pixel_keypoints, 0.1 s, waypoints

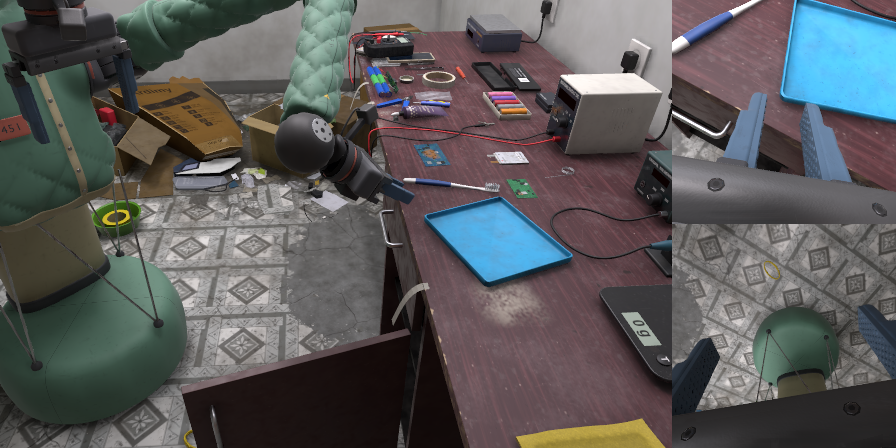R -317 -137 659, 0 81 59, -67 44 -61, 110. L 110 -58 879, 75 30 59, 37 55 -75, 28. Camera 1298, 0 -81 -59

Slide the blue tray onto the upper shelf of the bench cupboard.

R224193500299317500202364500 L518413509575461509562440509
